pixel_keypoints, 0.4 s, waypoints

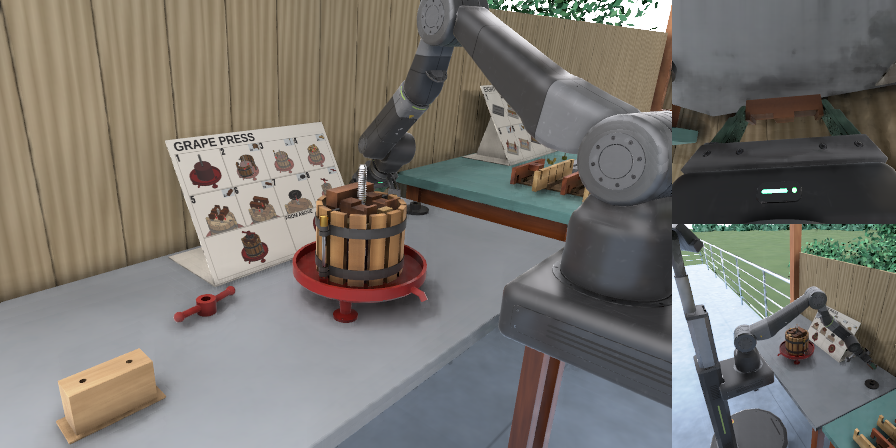R 71 -79 1388, -37 50 78, -85 16 -50, 97. Base. Camera 440, 2 -94 -34

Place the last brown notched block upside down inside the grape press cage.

R547405489543447483515455479 B500500500
